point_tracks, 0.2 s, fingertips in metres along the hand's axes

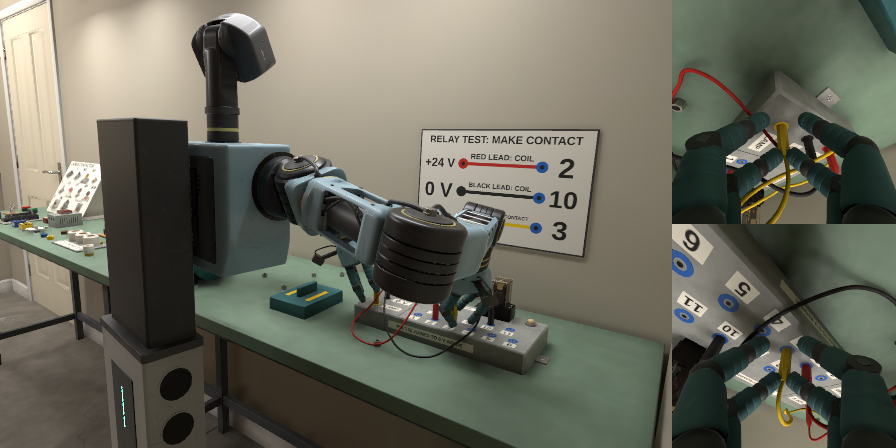R 246 179 896, -1 81 58, -98 12 -18, 24, tips 19 -20 131, 19 20 131, -19 9 127, -19 -10 128. L 74 150 1021, 37 89 27, -3 -28 96, 25, tips 19 20 131, 19 -21 131, -19 -8 127, -19 9 128. Base. Camera 413, 2 -98 -19
0: (468.9, 267.2, 0.826)
1: (467.7, 310.6, 0.900)
2: (447.4, 314.0, 0.892)
3 thumb: (0.019, -0.020, 0.131)
4 index: (0.019, 0.020, 0.131)
5 middle: (-0.019, 0.009, 0.127)
6 ring: (-0.019, -0.010, 0.128)
10: (348.3, 242.7, 0.988)
11: (366.3, 284.8, 1.042)
12: (368.3, 292.9, 0.999)
13 thumb: (0.019, 0.020, 0.131)
14 index: (0.019, -0.021, 0.131)
15 middle: (-0.019, -0.008, 0.127)
16 ring: (-0.019, 0.009, 0.128)
base: (0.000, 0.000, 0.000)

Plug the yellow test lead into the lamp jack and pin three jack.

0: (468.8, 267.2, 0.826)
1: (467.9, 310.5, 0.900)
2: (447.3, 314.0, 0.892)
3 thumb: (0.019, -0.020, 0.132)
4 index: (0.019, 0.020, 0.132)
5 middle: (-0.019, 0.018, 0.131)
6 ring: (-0.019, -0.018, 0.130)
10: (347.9, 242.6, 0.988)
11: (365.8, 284.7, 1.042)
12: (367.8, 292.8, 1.000)
14 index: (0.019, -0.020, 0.131)
15 middle: (-0.019, -0.018, 0.130)
16 ring: (-0.019, 0.017, 0.130)
